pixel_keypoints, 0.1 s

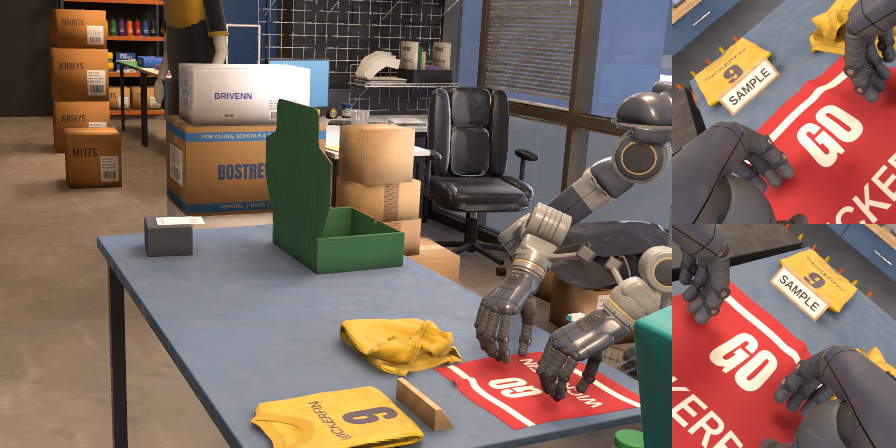R 306 221 1498, 3 99 13, -78 10 -62, 34, tips 14 22 125, 21 71 126, 4 71 125, -12 72 121, -28 73 109. L 363 255 1366, -7 93 35, 99 1 17, 34, tips 15 -22 124, 21 -71 125, 4 -71 125, -13 -73 121, -28 -74 109. Base. Camera 1385, 3 -97 -23

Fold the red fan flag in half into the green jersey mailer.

R674594502683691500665699503t500500500i500499500m500500500r500500500l500499500 L739644502745745502710746501t500500500i500500500m500500500r500501501l500500500 B500500500
